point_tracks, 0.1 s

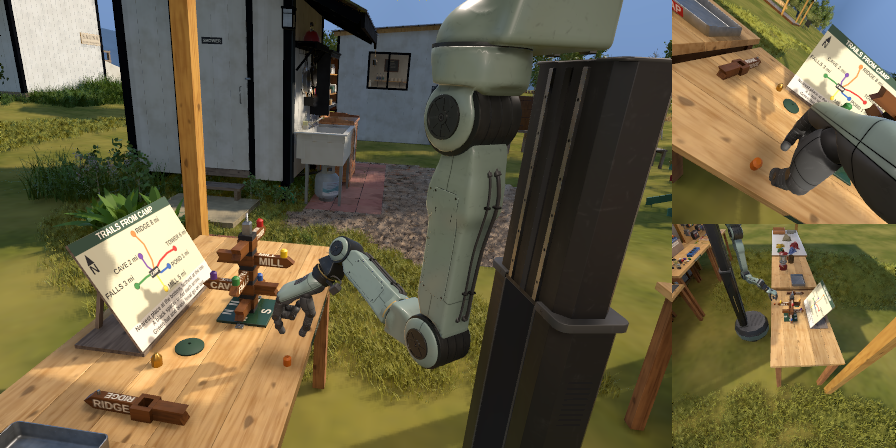R -117 282 1128, -8 95 30, -99 -11 9, 20, tips 20 29 148, 20 84 150, 8 52 89, -14 49 80. Base. Camera 740, 5 -94 -33
0: (293.7, 287.8, 1.091)
1: (298.6, 329.2, 1.126)
2: (284.1, 327.3, 1.129)
3: (0.020, 0.029, 0.148)
4: (0.020, 0.084, 0.150)
5: (0.008, 0.052, 0.089)
6: (-0.014, 0.049, 0.080)
base: (0.000, 0.000, 0.000)

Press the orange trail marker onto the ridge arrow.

0: (293.8, 292.5, 1.084)
1: (299.0, 333.5, 1.122)
2: (284.1, 331.9, 1.123)
3: (0.019, 0.028, 0.149)
4: (0.020, 0.083, 0.150)
5: (0.008, 0.052, 0.090)
